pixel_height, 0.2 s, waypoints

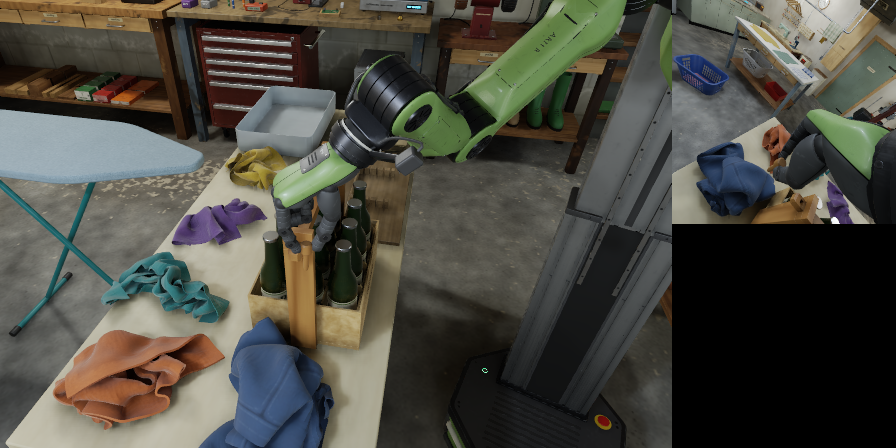R -38 391 462, -3 100 0, -99 -3 -15, 4, tips 15 32 124, 16 58 126, 6 45 63, -11 43 56. Base. Camera 773, 0 61 79, 100 -1 0

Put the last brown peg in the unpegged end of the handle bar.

R302239375501506499496t502511496i502488496m500500500r500500500 B500500500
